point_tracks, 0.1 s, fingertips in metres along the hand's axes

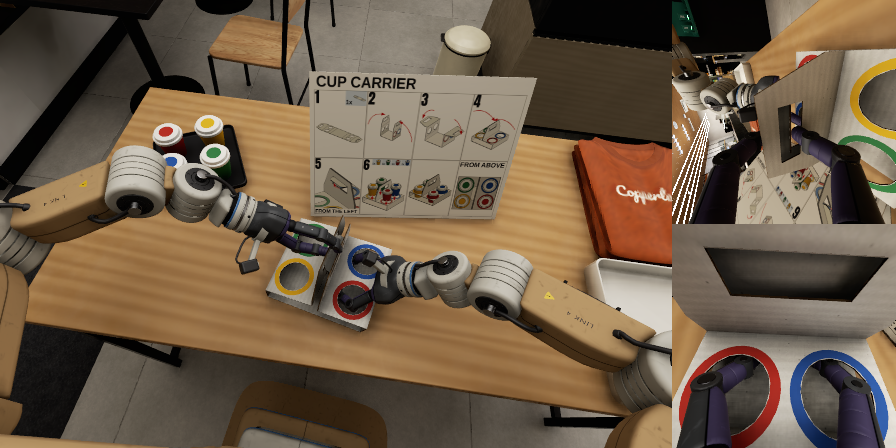R 16 111 698, -71 11 70, 34 -81 47, 47, tips 0 -32 146, 0 32 146. L -11 44 599, 84 37 40, -51 26 82, 16, tips 0 16 146, 0 -17 147. Base. Camera 678, 3 -49 -87
0: (391.9, 278.3, 0.614)
1: (337.4, 293.4, 0.682)
2: (348.4, 263.7, 0.714)
3 thumb: (0.000, -0.032, 0.146)
4 index: (0.000, 0.032, 0.146)
10: (264.8, 222.2, 0.551)
11: (323.3, 250.3, 0.614)
12: (333.7, 246.1, 0.584)
13 thumb: (0.000, 0.016, 0.146)
14 index: (0.000, -0.017, 0.147)
base: (0.000, 0.000, 0.000)

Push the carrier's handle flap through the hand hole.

0: (390.6, 280.2, 0.621)
1: (336.6, 297.1, 0.688)
2: (348.8, 264.3, 0.724)
3 thumb: (0.000, -0.033, 0.146)
4 index: (0.000, 0.039, 0.147)
10: (264.9, 222.1, 0.551)
11: (323.5, 250.2, 0.614)
12: (333.6, 246.2, 0.585)
13 thumb: (0.000, 0.017, 0.146)
14 index: (0.000, -0.015, 0.146)
